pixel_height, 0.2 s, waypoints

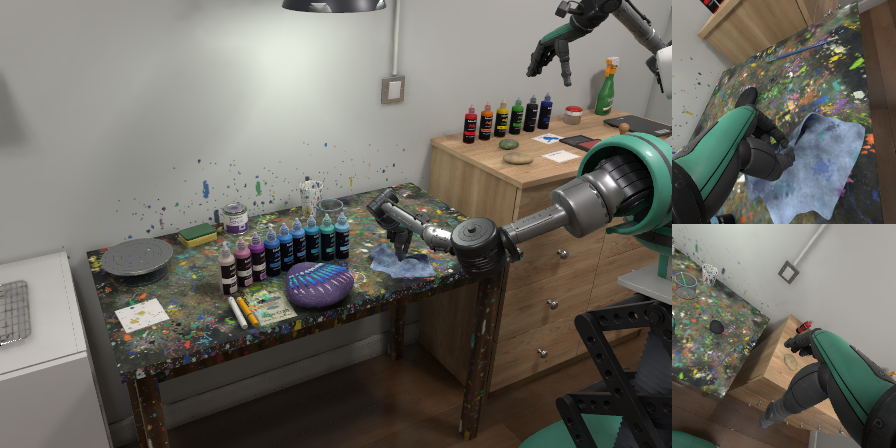R 521 320 1425, 0 100 0, -46 0 89, 96, tips 15 -12 123, 21 106 124, 4 106 125, -13 107 122, -28 104 102. L 180 791 1365, 1 100 0, -49 0 -87, 0, tips 16 -37 123, 16 -57 124, 6 -43 66, -10 -42 58, -22 -41 53. Camera 812, 0 45 89, 100 0 0

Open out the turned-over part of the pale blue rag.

R548075492 L400256018499500500523t499518501i499483501m500500507r500501507l501501506
